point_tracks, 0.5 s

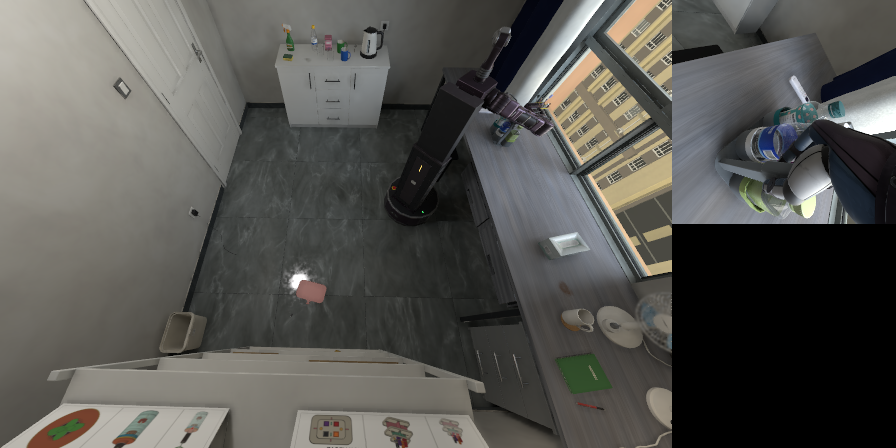R 1329 -739 1689, 25 61 75, 2 -78 63, 5, tips 16 18 105, 15 40 104, 6 33 62, -8 30 62, -18 35 43. Base. Camera 2148, 0 -45 -90
0: (517.0, 109.2, 1.599)
1: (512.1, 125.9, 1.681)
2: (510.5, 124.2, 1.697)
3: (0.016, 0.018, 0.105)
4: (0.015, 0.040, 0.104)
5: (0.006, 0.033, 0.062)
6: (-0.008, 0.030, 0.062)
7: (-0.018, 0.035, 0.043)
base: (0.000, 0.000, 0.000)

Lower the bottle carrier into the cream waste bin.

0: (523.5, 97.8, 1.534)
1: (518.0, 115.3, 1.618)
2: (516.6, 114.0, 1.631)
3: (0.014, 0.045, 0.097)
4: (0.018, 0.023, 0.095)
5: (0.006, 0.029, 0.061)
6: (-0.007, 0.029, 0.063)
7: (-0.018, 0.034, 0.043)
